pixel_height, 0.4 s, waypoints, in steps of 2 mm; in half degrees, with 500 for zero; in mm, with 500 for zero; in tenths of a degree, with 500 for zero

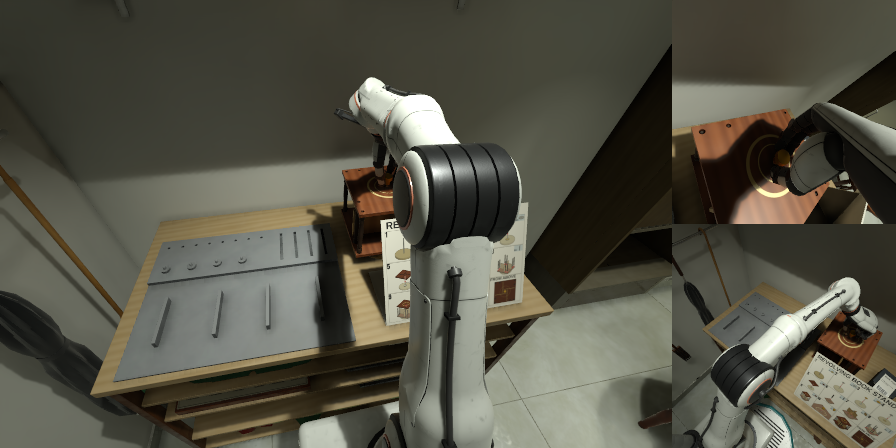R 158 485 745, 0 100 -2, 69 1 72, 29, tips 21 42 176, 34 92 178, 9 92 178, -14 59 83, -32 59 74. Base. Camera 1568, 0 67 74, 100 0 0

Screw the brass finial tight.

R387176542502440501501t500499500i500500500m500500500r500498506l501498506 B500500500
